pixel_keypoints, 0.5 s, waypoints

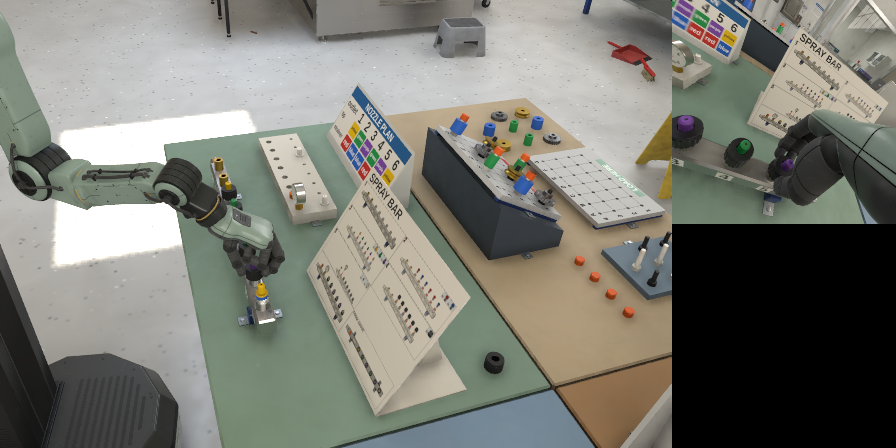R -173 89 1284, -3 79 62, 100 -3 8, 28, tips 13 33 148, 32 78 150, 9 81 150, -13 52 68. Base. Camera 977, 3 -79 -61

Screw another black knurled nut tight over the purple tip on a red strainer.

R414494497405562497430562497t500499500i500501500m500501500r500498502 B500500499
